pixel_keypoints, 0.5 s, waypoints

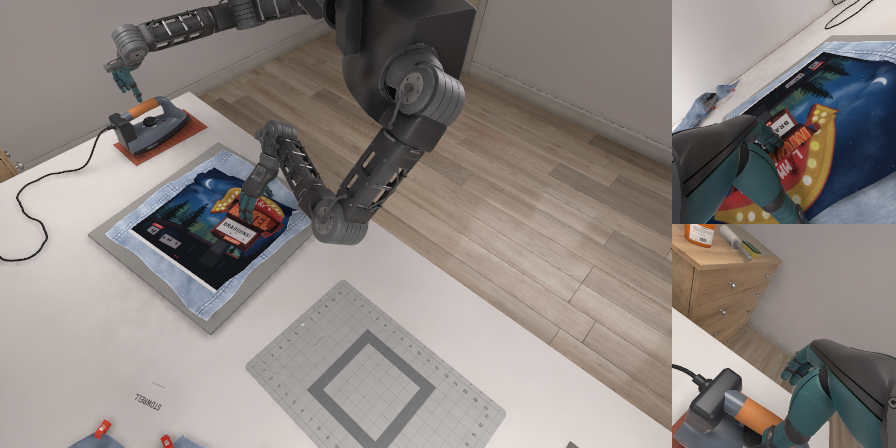R -635 -407 1371, 2 63 78, -74 -51 43, 66, tips 15 7 124, 21 88 126, 4 88 125, -12 88 122. L -229 -57 1290, -2 65 76, 60 -60 53, 96, tips 15 8 124, 22 -104 124, 5 -106 125, -13 -105 122. Base. Camera 986, 1 -64 -77

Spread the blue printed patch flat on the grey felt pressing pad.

R281251500305313498289295501t500499500i500500500m500500500r500500500 L418425505435454502410485506t498500499i499499500m500505501r500500500 B500500500
